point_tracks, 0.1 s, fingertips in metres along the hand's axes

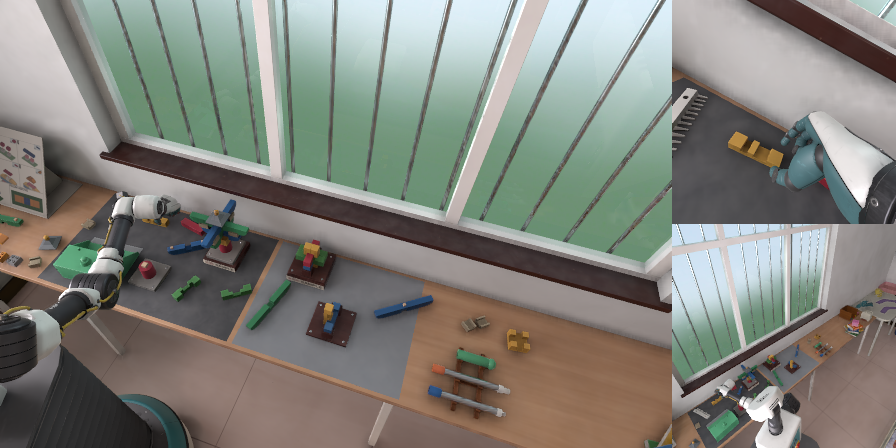R -624 -26 1525, -29 56 78, 26 -74 62, 22, tips 15 21 124, 15 73 125, 6 44 74, -10 40 66, -21 39 59. Base. Camera 1228, 4 -64 -77
0: (161.1, 195.5, 1.432)
1: (159.1, 220.1, 1.512)
2: (165.2, 211.6, 1.538)
3 thumb: (0.015, 0.021, 0.124)
4 index: (0.015, 0.073, 0.125)
5 middle: (0.006, 0.044, 0.074)
6 ring: (-0.010, 0.040, 0.066)
7 little: (-0.021, 0.039, 0.059)
base: (0.000, 0.000, 0.000)

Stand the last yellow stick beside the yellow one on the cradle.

0: (162.7, 200.1, 1.448)
1: (160.6, 224.1, 1.528)
2: (166.6, 215.6, 1.555)
3 thumb: (0.015, 0.020, 0.124)
